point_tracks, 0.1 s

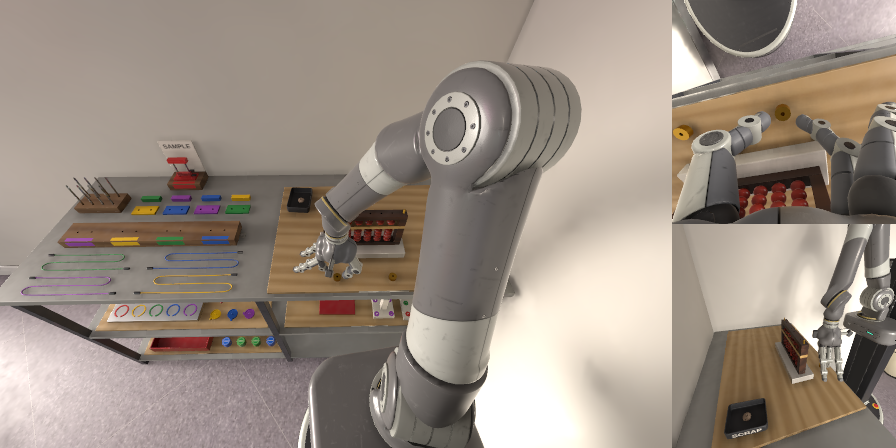R 2 147 817, 0 66 75, -97 -20 17, 34, tips 0 -30 176, 30 120 161, 0 27 178, -30 120 161. Base. Camera 774, 0 -65 -76
0: (335.7, 247.7, 0.726)
1: (344.0, 272.2, 0.812)
2: (327.4, 268.3, 0.822)
3: (0.000, -0.030, 0.176)
4: (0.030, 0.120, 0.161)
5: (0.000, 0.027, 0.178)
6: (-0.030, 0.120, 0.161)
base: (0.000, 0.000, 0.000)

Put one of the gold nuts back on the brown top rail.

0: (335.7, 249.0, 0.731)
1: (344.0, 273.2, 0.817)
2: (327.3, 269.2, 0.826)
3: (0.000, -0.029, 0.176)
4: (0.030, 0.126, 0.156)
5: (0.000, 0.028, 0.178)
6: (-0.030, 0.125, 0.156)
